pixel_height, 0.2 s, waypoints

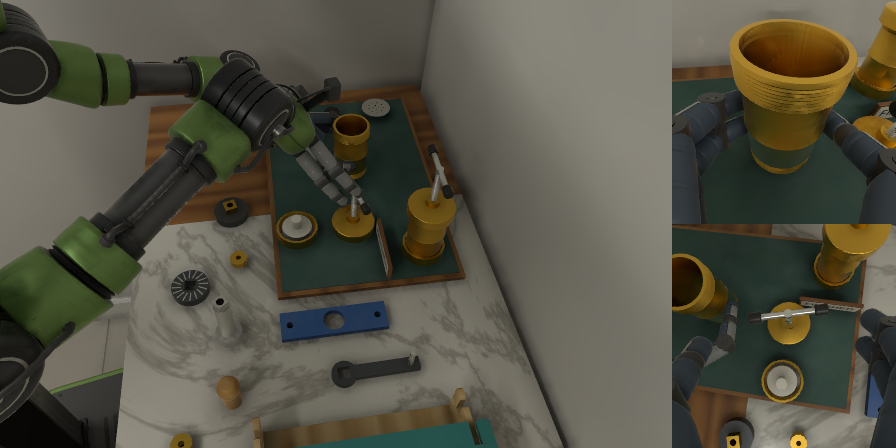R -1 550 563, 51 84 19, 35 -1 -94, 116, tips 0 -67 145, 12 66 147, -12 65 147. L 29 643 688, 93 34 -12, -13 0 -99, 52, tips 0 35 145, 12 -33 146, -12 -34 146. Base. Camera 720, 1 78 63, 100 -1 0

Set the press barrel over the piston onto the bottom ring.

R342146201503483479499t500500500m500500500 L316161093500500499485t500487497i500511498m500512498 B500500500
